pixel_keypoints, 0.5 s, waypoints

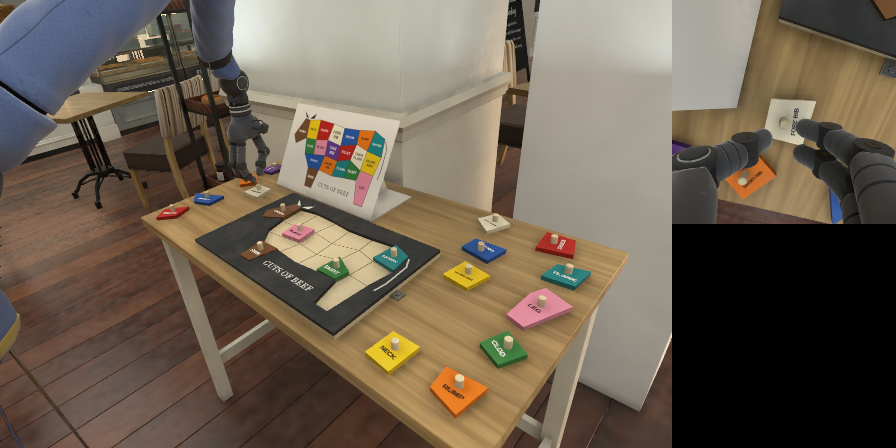R -248 -154 1255, 10 87 48, -54 46 -71, 23, tips 0 -24 176, 15 22 178, -15 22 178. Base. Camera 529, -10 -86 -49

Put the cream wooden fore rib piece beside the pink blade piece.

R410370505422424503415429508t500502500i500498500m500498500 B500500500
